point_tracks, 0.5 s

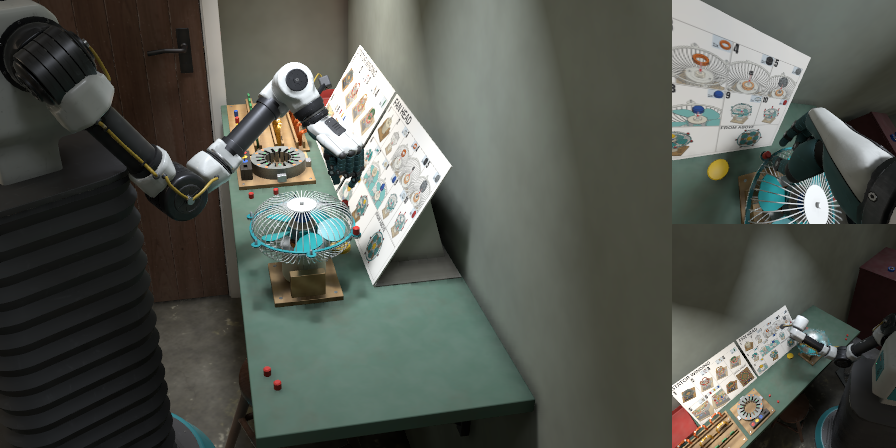R 17 -89 1444, 1 87 50, 89 22 -40, 8, tips 15 30 124, 15 63 125, 6 43 73, -10 41 64, -21 40 57. Base. Camera 848, -1 -87 -50
0: (343.2, 124.4, 1.384)
1: (337.2, 178.0, 1.449)
2: (349.6, 180.7, 1.438)
3: (0.015, 0.030, 0.124)
4: (0.015, 0.063, 0.125)
5: (0.006, 0.043, 0.073)
6: (-0.010, 0.041, 0.064)
7: (-0.021, 0.040, 0.057)
base: (0.000, 0.000, 0.000)

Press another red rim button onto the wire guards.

0: (344.4, 123.5, 1.382)
1: (337.3, 176.9, 1.449)
2: (351.6, 180.0, 1.436)
3: (0.015, 0.027, 0.124)
4: (0.015, 0.067, 0.125)
5: (0.006, 0.043, 0.074)
6: (-0.010, 0.041, 0.066)
7: (-0.021, 0.039, 0.060)
base: (-0.001, 0.003, -0.002)
